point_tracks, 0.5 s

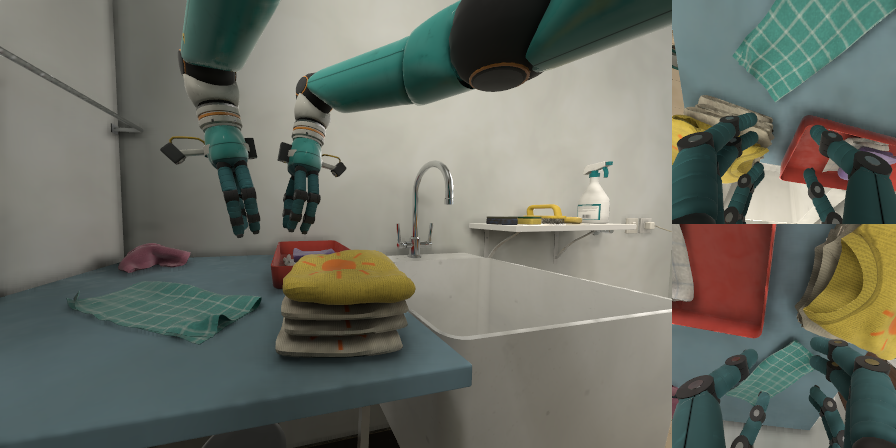R -79 -4 410, -18 98 -1, 45 8 -89, 57, tips 0 -38 146, 12 37 147, -12 37 147. L -152 -2 369, 16 97 16, -45 -7 89, 58, tips 0 38 145, 12 -37 147, -12 -37 147. Base. Head -3 3. Camera 156, 0 -100 -5
0: (303.7, 156.3, 0.410)
1: (286.5, 219.4, 0.444)
2: (298.3, 222.3, 0.375)
3: (0.000, -0.038, 0.146)
4: (0.012, 0.037, 0.147)
5: (-0.012, 0.037, 0.147)
10: (225.8, 147.0, 0.350)
11: (241.1, 220.5, 0.403)
12: (245.1, 223.9, 0.334)
13: (0.000, 0.038, 0.145)
14: (0.012, -0.037, 0.147)
15: (-0.012, -0.037, 0.147)
base: (0.000, 0.000, 0.000)
head: (-0.051, 0.050)

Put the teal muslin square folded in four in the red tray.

0: (304.2, 156.2, 0.411)
1: (287.1, 219.3, 0.445)
2: (298.9, 222.1, 0.375)
3: (0.000, -0.038, 0.145)
4: (0.012, 0.036, 0.147)
5: (-0.012, 0.036, 0.147)
10: (226.4, 147.2, 0.350)
11: (241.5, 220.5, 0.404)
12: (245.6, 223.9, 0.335)
13: (0.000, 0.037, 0.145)
15: (-0.012, -0.037, 0.146)
base: (0.021, -0.038, 0.119)
head: (-0.049, 0.051)
